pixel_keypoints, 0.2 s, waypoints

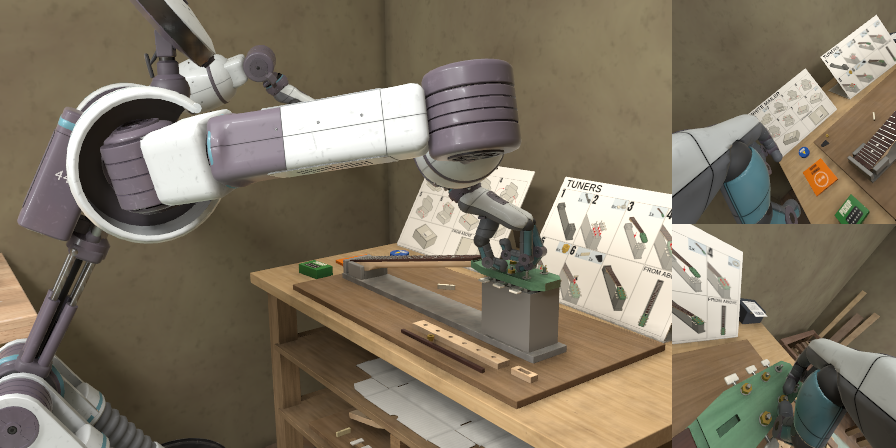R 331 91 1308, 10 98 18, 84 1 -54, 4, tips 24 41 133, 27 76 136, 9 55 86. L -74 -215 1881, 4 97 23, -94 12 -33, 42, tips 22 -16 147, 21 -101 148, 9 -55 93. Base. Camera 566, -4 -97 -23

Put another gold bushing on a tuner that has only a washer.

R668460500664553501680554499t500495500i499505499m499499506 L470315500t499499500i500500500m500500499 B500500500
